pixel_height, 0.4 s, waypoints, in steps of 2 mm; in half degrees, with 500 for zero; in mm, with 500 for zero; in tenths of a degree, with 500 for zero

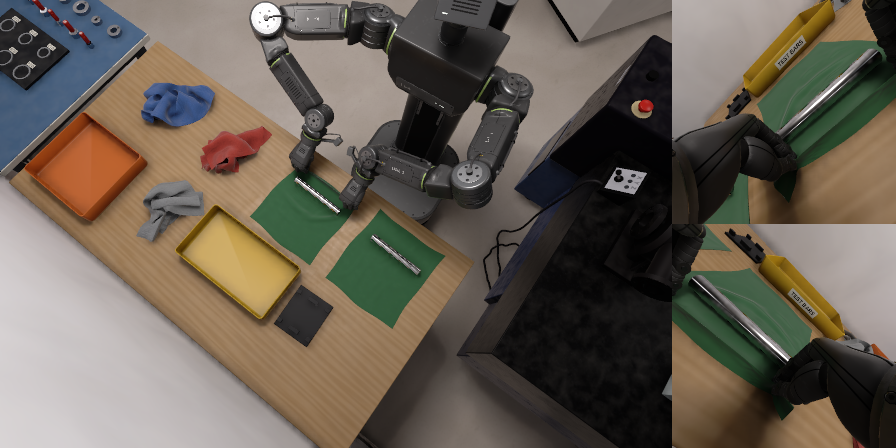R -102 1254 557, -1 100 -2, -62 -2 -78, 0, tips 13 34 105, 18 43 106, 3 39 105, -11 38 102, -23 40 92. L 34 1255 448, 0 100 -2, 63 1 78, 0, tips 14 -35 104, 19 -43 106, 3 -38 105, -10 -38 102, -23 -40 91. Base. Camera 2095, 0 96 28, 100 0 0

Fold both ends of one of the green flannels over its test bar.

R300170432500499500501t506538476i496476487m502489493r500500500l500500500 L343203432500500500500t505464477i496525487m502510494r500500500l500500500 B499500500
